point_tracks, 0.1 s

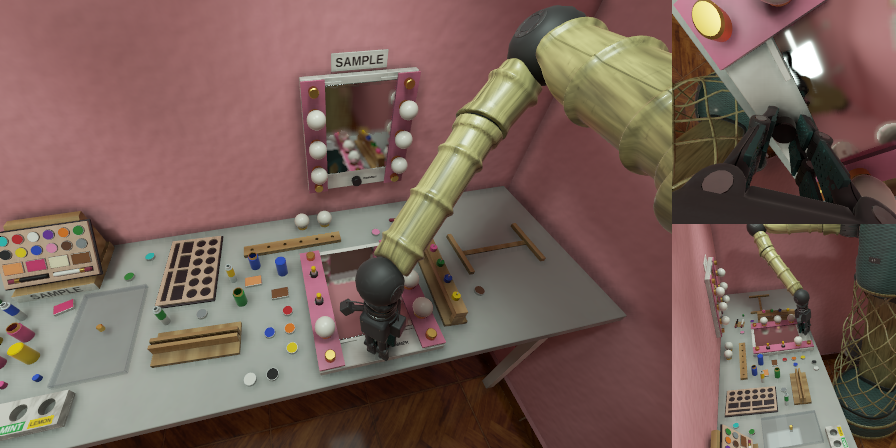R 104 273 704, 11 74 66, 54 -61 58, 26. Camera 1541, 0 -70 -72
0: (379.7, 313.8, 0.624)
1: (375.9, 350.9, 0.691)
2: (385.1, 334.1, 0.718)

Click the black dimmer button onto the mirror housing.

0: (379.2, 316.6, 0.635)
1: (378.1, 348.2, 0.708)
2: (382.1, 341.1, 0.720)
